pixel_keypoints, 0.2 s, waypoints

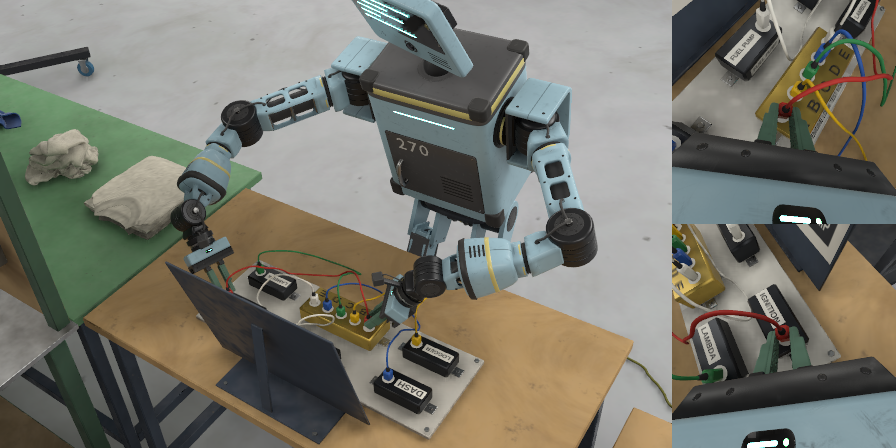R -273 165 1969, 45 89 2, -81 42 -42, 17. L 83 224 1845, -58 53 63, 23 -63 74, 17. Base. Camera 1419, -8 -77 -63

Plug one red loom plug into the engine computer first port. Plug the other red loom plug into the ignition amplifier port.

R369539503395600502388605505 L566611504536642501534651507 B500500500
